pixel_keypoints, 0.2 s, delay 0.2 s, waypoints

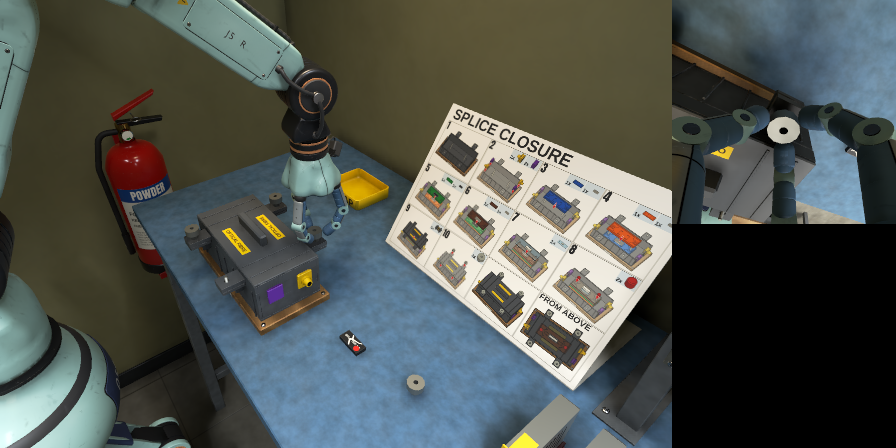R -38 8 771, 2 80 60, 57 48 -67, 27, tips 0 -21 146, 18 11 146, -18 11 146. Base. Camera 581, -2 -80 -60

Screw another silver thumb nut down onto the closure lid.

R474416499463505481492505518i501500500m499500500 B500500500
